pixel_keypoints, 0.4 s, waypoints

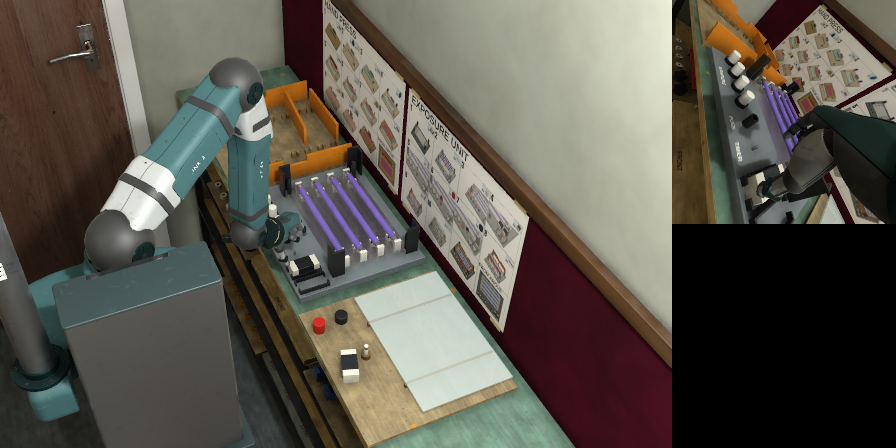R -97 53 1879, 24 61 75, 42 -77 49, 51, tips 15 1 125, 15 92 126, 6 43 74. Base. Camera 2225, 0 -73 -68

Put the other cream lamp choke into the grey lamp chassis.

R424482509451544500454503507t500499500i500501500m500500500 B500500500
